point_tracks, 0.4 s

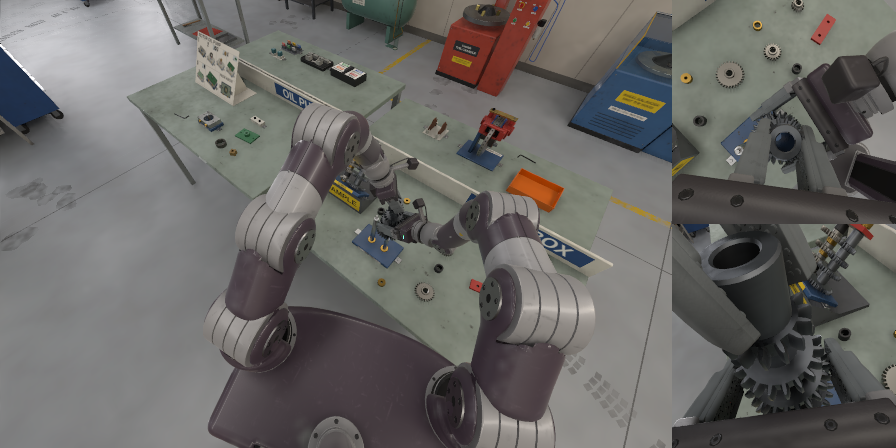R 189 -10 896, -49 -23 84, 80 -49 34, 81. L 192 -60 816, 49 52 70, -8 83 -56, 29. Base. Camera 1828, 0 -55 -84
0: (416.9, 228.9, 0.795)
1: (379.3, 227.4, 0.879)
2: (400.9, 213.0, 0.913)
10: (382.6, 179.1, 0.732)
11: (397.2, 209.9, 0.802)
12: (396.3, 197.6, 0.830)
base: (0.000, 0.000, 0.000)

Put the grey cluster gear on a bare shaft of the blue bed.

0: (417.9, 223.6, 0.817)
1: (382.5, 221.5, 0.903)
2: (401.6, 209.1, 0.932)
10: (384.5, 174.9, 0.754)
11: (398.7, 203.7, 0.827)
12: (397.8, 194.2, 0.849)
